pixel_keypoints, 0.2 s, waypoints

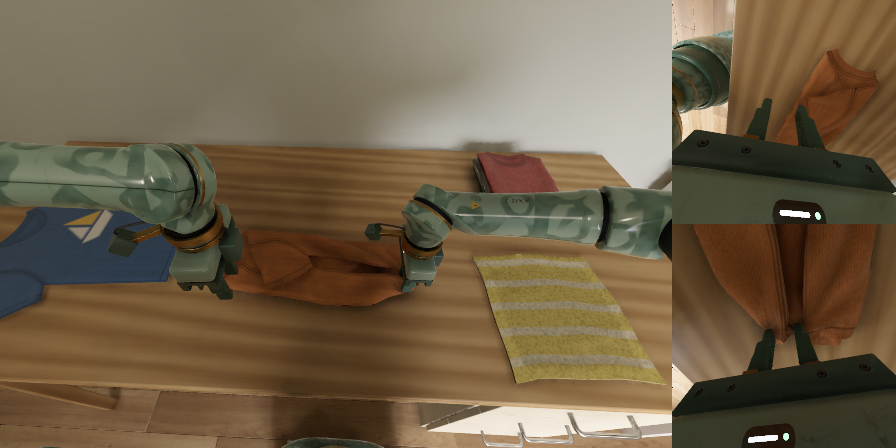R 148 117 597, -1 65 76, 5 -76 65, 28. L -175 91 453, 0 65 76, -4 -76 65, 34. Base. Head 3 50. Camera 1358, 0 -64 -77

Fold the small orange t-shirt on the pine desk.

R582530500570593504568568496 L364514500 B500500500 E500500
